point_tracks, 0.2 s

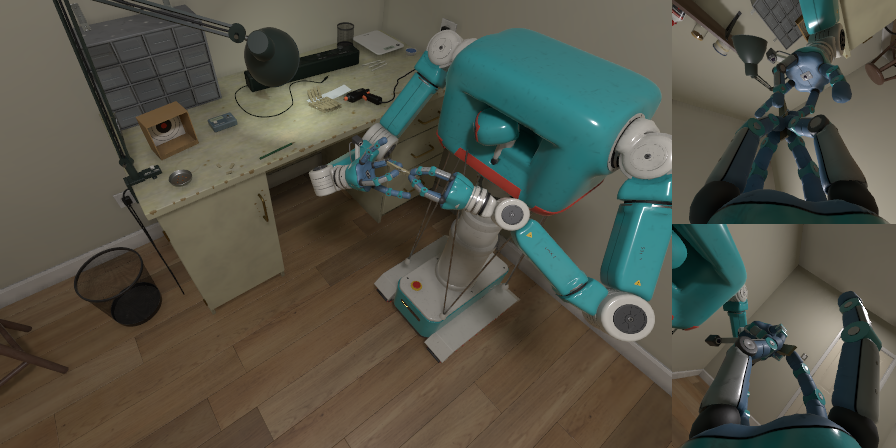R 136 -124 811, 78 -4 -62, -44 67 -60, 11, tips 0 -12 123, 75 0 122, 0 13 123, -75 0 122. L 176 -107 798, -90 -40 20, -5 53 85, 3, tips 0 8 122, 5 0 122, 0 -8 123, -5 0 123. Camera 1540, 1 -64 -77
0: (351.8, 175.1, 0.886)
1: (396.8, 164.8, 0.821)
2: (392.2, 172.7, 0.802)
3: (0.000, -0.012, 0.123)
4: (0.075, 0.000, 0.122)
5: (0.000, 0.013, 0.123)
6: (-0.075, 0.000, 0.122)
10: (465.3, 195.7, 0.774)
11: (412.3, 178.5, 0.808)
12: (414.7, 171.8, 0.788)
13: (0.000, 0.008, 0.122)
14: (0.005, 0.000, 0.122)
15: (0.000, -0.008, 0.123)
16: (-0.005, 0.000, 0.123)

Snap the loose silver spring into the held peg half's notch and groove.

0: (351.4, 174.7, 0.887)
1: (396.3, 164.4, 0.822)
2: (391.7, 172.3, 0.803)
4: (0.076, 0.000, 0.122)
5: (0.000, 0.012, 0.123)
10: (465.3, 195.7, 0.774)
11: (412.5, 177.9, 0.806)
12: (414.6, 172.2, 0.790)
13: (0.002, -0.019, 0.100)
14: (-0.025, 0.002, 0.096)
15: (0.003, 0.027, 0.090)
16: (0.025, 0.003, 0.096)
